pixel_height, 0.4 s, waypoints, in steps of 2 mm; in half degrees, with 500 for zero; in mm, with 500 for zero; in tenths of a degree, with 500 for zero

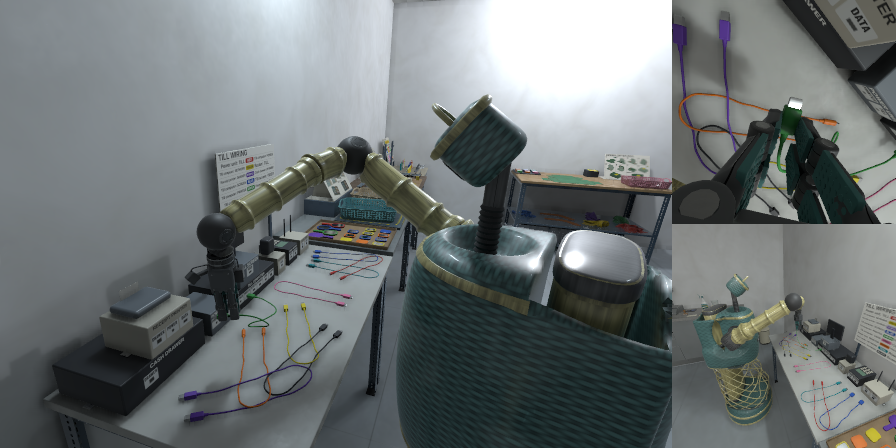R -268 507 800, 2 99 12, -17 -12 98, 16. Base. Camera 1474, 1 31 95, 100 -2 0

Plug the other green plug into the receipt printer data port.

R209310482504547497484
